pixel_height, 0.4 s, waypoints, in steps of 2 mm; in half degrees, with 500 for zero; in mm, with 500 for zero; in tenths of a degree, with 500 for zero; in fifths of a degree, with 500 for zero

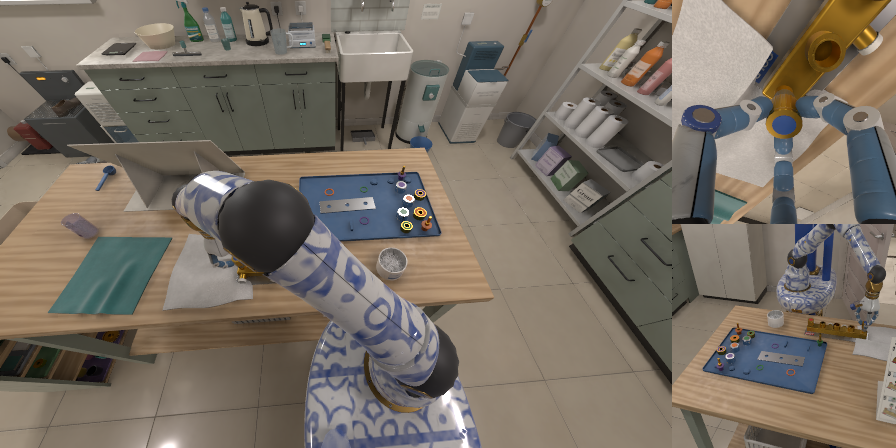R -284 622 327, 2 100 1, 19 0 -98, 24, tips 0 -20 145, 17 10 145, -18 10 144. Base. Head -4 54. Camera 1588, 0 81 59, 100 0 0

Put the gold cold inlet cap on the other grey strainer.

R238260476500500500486t500515493i481488489m517489490 B500500500
